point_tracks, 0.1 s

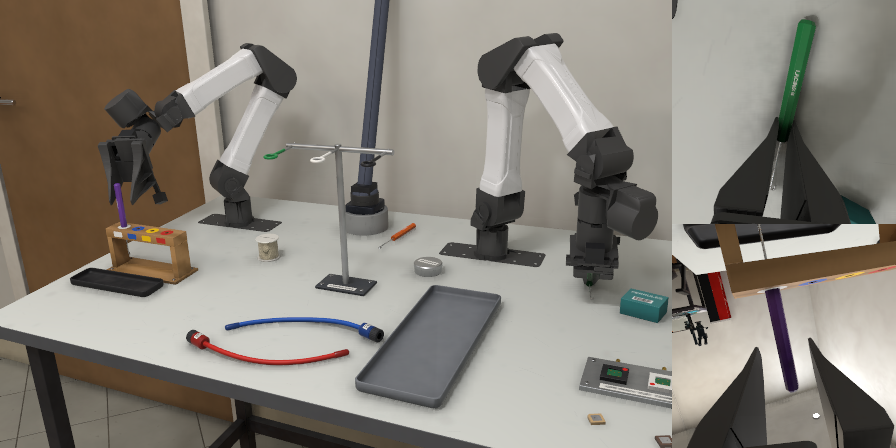R -424 -49 1405, -12 64 -76, 99 -1 -16, 42. L 448 95 1246, 10 88 46, 95 5 -29, 11. Camera 1357, -6 -94 -34
0: (141.7, 163.7, 1.496)
1: (107.4, 198.6, 1.410)
2: (136.6, 198.2, 1.400)
10: (593.3, 216.5, 1.191)
11: (597.8, 277.5, 1.241)
12: (579.4, 276.3, 1.250)

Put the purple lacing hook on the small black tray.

0: (140.9, 163.9, 1.492)
1: (108.5, 198.9, 1.405)
2: (133.1, 198.9, 1.397)
10: (593.3, 216.5, 1.191)
11: (594.7, 277.3, 1.243)
12: (582.4, 276.4, 1.249)
